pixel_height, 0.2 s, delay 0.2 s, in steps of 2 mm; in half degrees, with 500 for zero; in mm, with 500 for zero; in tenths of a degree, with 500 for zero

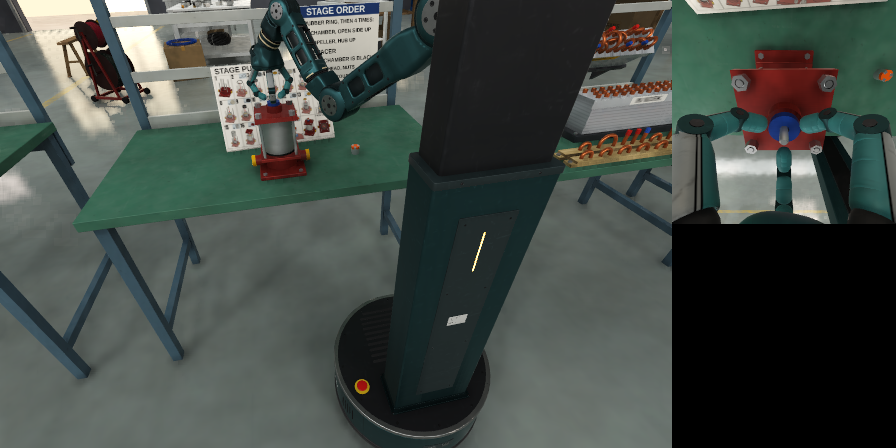R -202 325 1036, 0 100 0, 95 0 -31, 41, tips 0 -29 137, 25 14 137, -25 15 136. Base. Camera 1328, -2 62 79, 100 3 0

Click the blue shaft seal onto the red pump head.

R272101500500500500503t500499500i501501500m499501500 B500500500
